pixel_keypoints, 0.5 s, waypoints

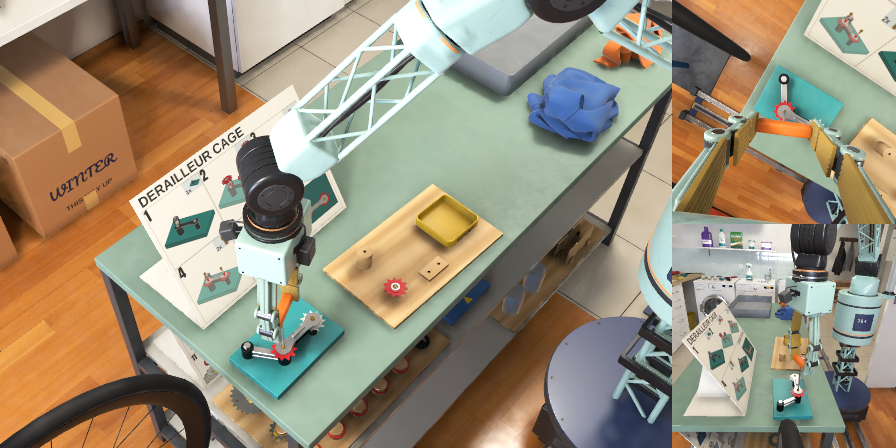R -94 148 1445, 0 64 77, 32 -73 61, 78. Camera 1385, 1 -64 -77

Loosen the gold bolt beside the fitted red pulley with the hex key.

R440566500454654506433603495
